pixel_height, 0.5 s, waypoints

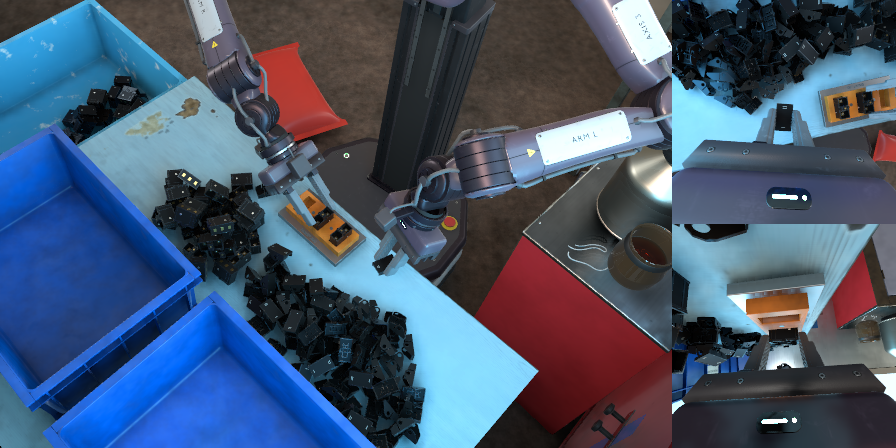R 29 994 650, 56 61 -56, 71 -1 70, 41. L 142 938 517, -30 94 -16, -47 0 88, 22. Base. Camera 1043, 5 85 53, 100 -6 0

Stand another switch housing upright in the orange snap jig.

R318211046499500500511 L386260105500500500478 B500500500
